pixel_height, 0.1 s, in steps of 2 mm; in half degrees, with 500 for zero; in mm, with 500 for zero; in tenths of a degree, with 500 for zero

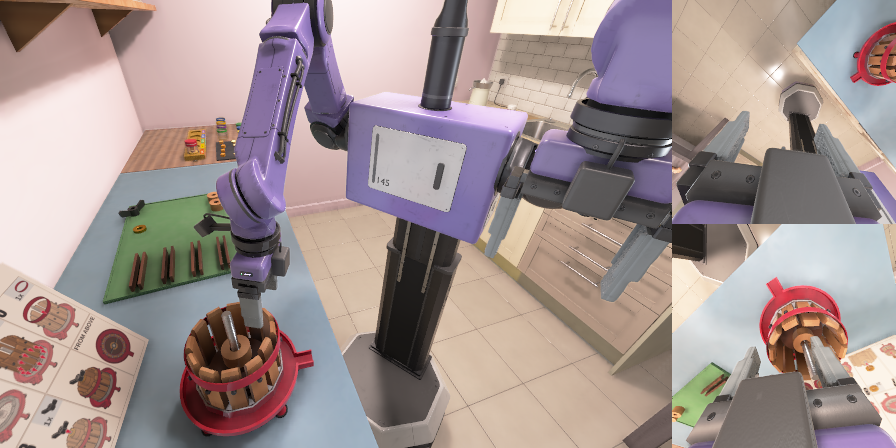R -120 401 357, -6 100 1, -12 0 -99, 73. L 223 200 236, 0 100 0, -81 0 58, 94. Base. Camera 1468, 1 56 83, 100 -2 0

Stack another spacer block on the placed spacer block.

R255277528501515504500 L549261633 B500500500
